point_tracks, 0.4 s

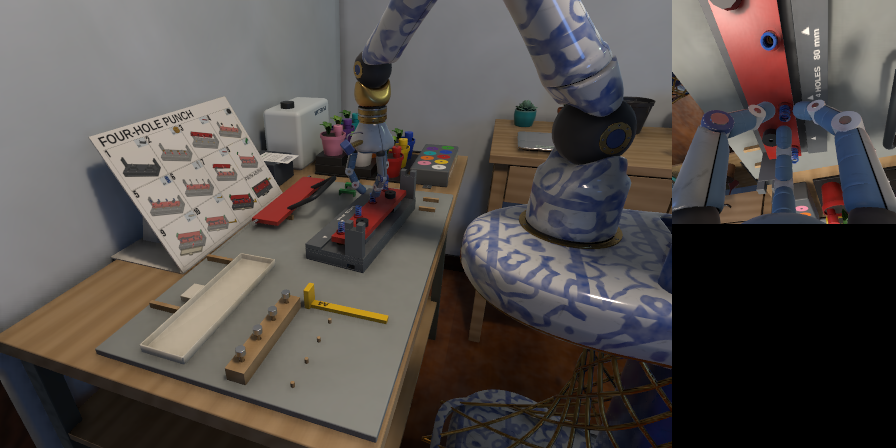R 79 -80 927, 3 89 45, -38 -41 83, 23, tips 0 -19 147, 17 10 147, -17 10 147. Base. Camera 453, -3 -89 -45
0: (371.1, 133.5, 0.873)
1: (375.2, 190.2, 0.910)
2: (366.4, 183.7, 0.945)
3: (0.000, -0.019, 0.147)
4: (0.017, 0.010, 0.147)
5: (-0.017, 0.010, 0.147)
base: (0.000, 0.000, 0.000)

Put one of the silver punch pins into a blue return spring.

0: (352.8, 128.2, 0.787)
1: (357.7, 191.2, 0.822)
2: (349.9, 184.0, 0.859)
3: (0.000, -0.020, 0.147)
